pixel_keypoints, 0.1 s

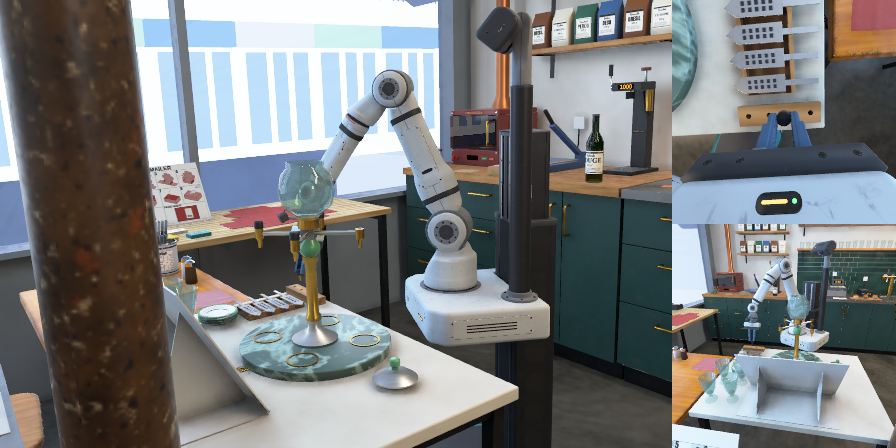R -101 132 1746, -17 98 5, -57 -14 81, 19. Base. Camera 557, -5 -98 -20

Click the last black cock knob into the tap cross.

R471484474465546480461544471 B500500500
